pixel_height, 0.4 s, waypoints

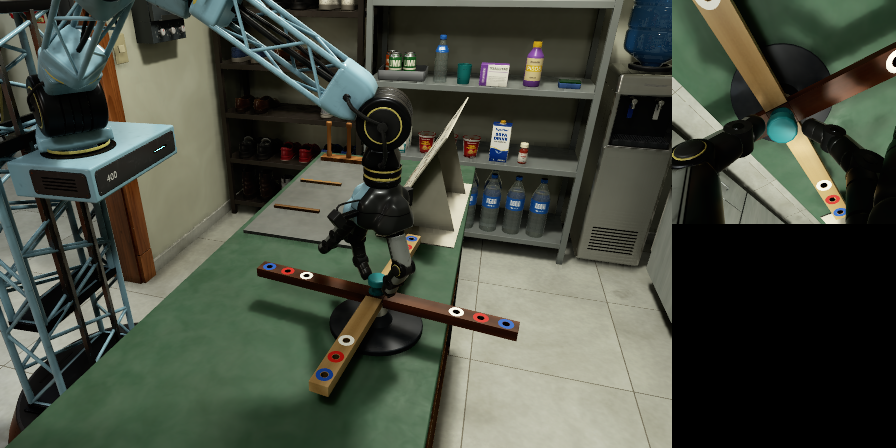R 70 466 730, -1 100 0, -57 -1 82, 39, tips 0 -33 176, 30 121 160, 0 30 178, -30 125 157. Base. Camera 574, 0 45 89, 100 0 0

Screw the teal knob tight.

R377275108500534500476t500506500i500503497m500494500r500500500 B500500500
